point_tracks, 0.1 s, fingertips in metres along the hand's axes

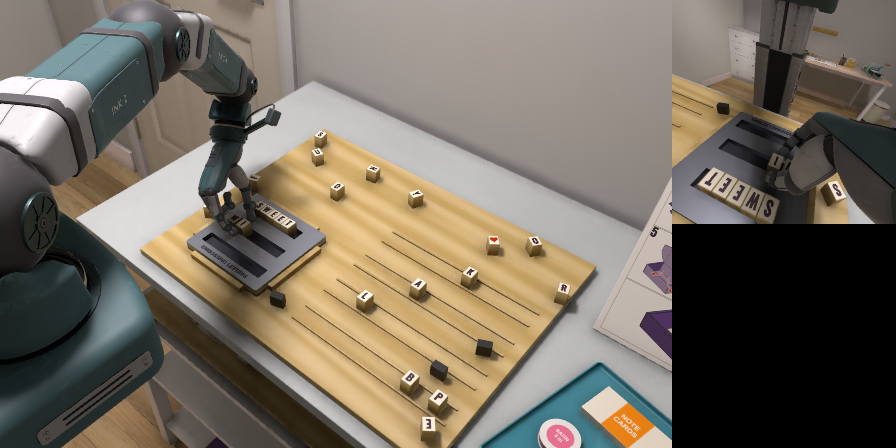R -165 -4 1161, 37 84 38, -68 53 -51, 15, tips 15 26 125, 16 69 126, 6 44 69. Base. Camera 1627, -1 -74 -68
0: (209.0, 159.6, 1.115)
1: (247.3, 215.1, 1.170)
2: (232.0, 225.9, 1.152)
3 thumb: (0.015, 0.026, 0.125)
4 index: (0.016, 0.069, 0.126)
5 middle: (0.006, 0.044, 0.069)
base: (0.000, 0.000, 0.000)

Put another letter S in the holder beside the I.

0: (209.0, 159.5, 1.114)
1: (248.1, 214.5, 1.171)
2: (231.2, 226.5, 1.151)
3 thumb: (0.015, 0.023, 0.125)
4 index: (0.016, 0.070, 0.125)
5 middle: (0.006, 0.044, 0.072)
